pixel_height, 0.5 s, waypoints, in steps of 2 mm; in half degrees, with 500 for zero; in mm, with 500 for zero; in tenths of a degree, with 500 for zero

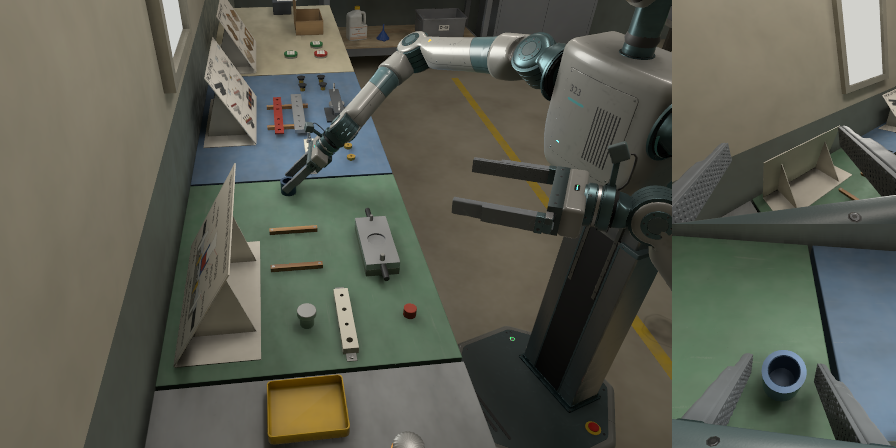R -147 937 1441, -68 73 1, 3 1 100, 74. L 215 466 709, -91 7 41, 41 5 91, 128. Base. Camera 1829, 0 61 79, 100 0 0

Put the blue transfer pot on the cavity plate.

R287183442500500500460 L470184681500500500500 B500500500
